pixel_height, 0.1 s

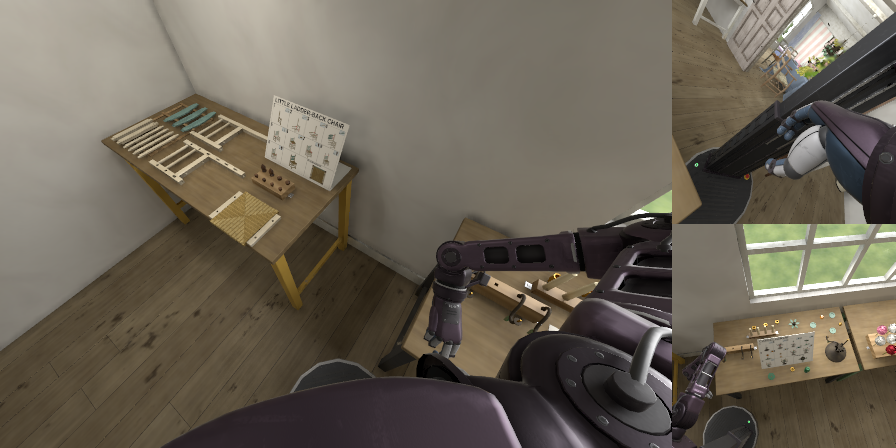R 224 587 91, -12 97 -22, -12 -24 -96, 36, tips 13 15 104, 20 64 105, 6 64 105, -8 34 55, -18 33 49. Base. Camera 839, 0 82 57, 100 0 0

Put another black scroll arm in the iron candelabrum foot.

R436340251501501498501t500499500i500500500m500501500l500500500 B500500500
